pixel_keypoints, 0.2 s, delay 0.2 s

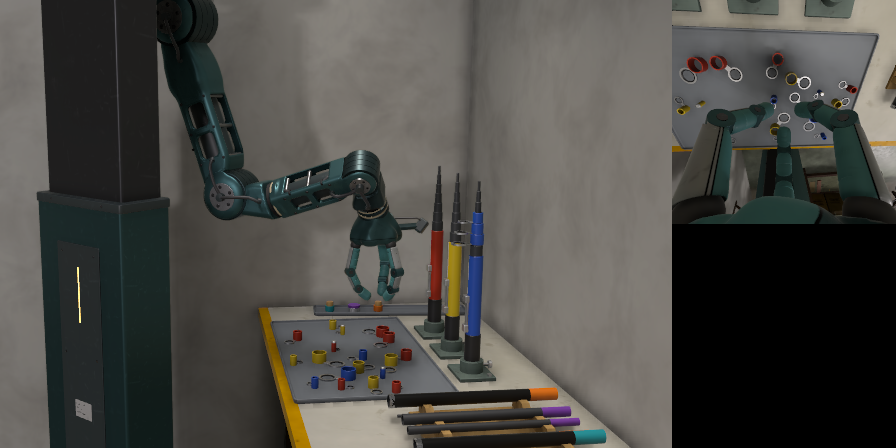R 81 128 1627, 5 99 13, -33 14 -93, 29, tips 0 -23 152, 20 12 152, -20 11 152. Base. Camera 548, 1 -99 -17

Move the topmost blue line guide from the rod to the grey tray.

R559415481575507478564513475t500500500i500500499m500500500 B500500500
